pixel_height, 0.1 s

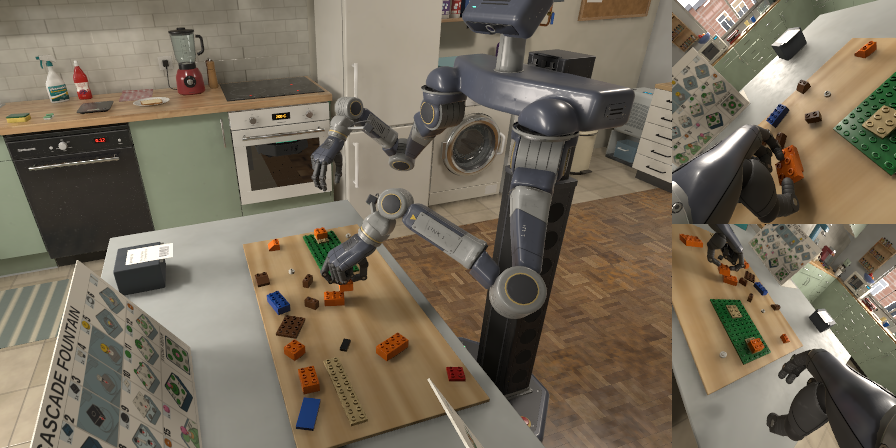R -35 568 1323, 1 100 0, -68 1 -74, 50, tips 15 14 124, 24 79 126, 7 79 125, -10 40 66, -21 39 59. L 3 644 894, 1 100 2, 99 -1 17, 16, tips 17 -25 107, 18 -66 108, 6 -45 63, -10 -43 56, -22 -41 51. Base. Camera 699, -1 47 88, 100 3 0

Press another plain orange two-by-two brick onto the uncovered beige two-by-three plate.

R329182132500500500501t500500500i500500500m500500500r500500499l500500500 L340267060501494500485t500489495i502514493m500500501r500500500l500500500 B500500500
